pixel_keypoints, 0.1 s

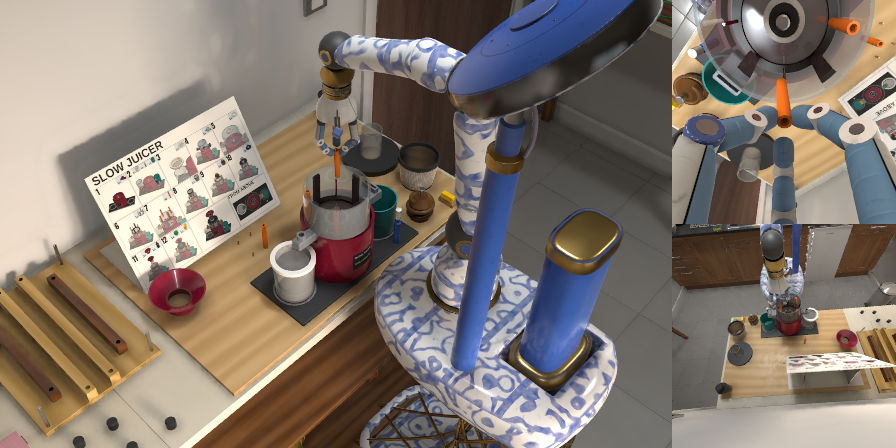R 1 -167 1739, 0 70 72, -87 -35 34, 17, tips 0 -13 146, 12 7 147, -19 11 146. Base. Camera 1433, 0 -70 -72

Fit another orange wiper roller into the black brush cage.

R501321503504388504495383501t500504498i496495498m500500500
